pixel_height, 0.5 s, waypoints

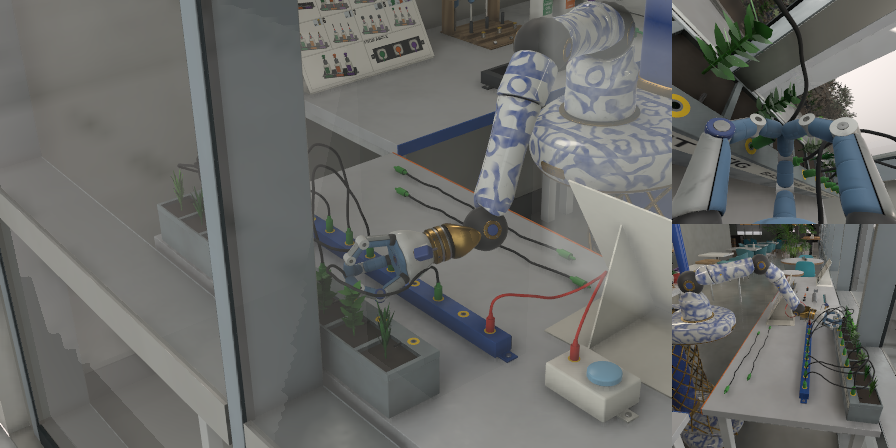R -31 889 1492, -94 14 -31, -34 -50 80, 0, tips 0 -11 133, 8 2 130, -3 4 131. Base. Camera 1013, -2 47 88, 100 5 0

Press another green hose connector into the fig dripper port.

R343276122500500500500t500508495i491497496m508493495 B500500500
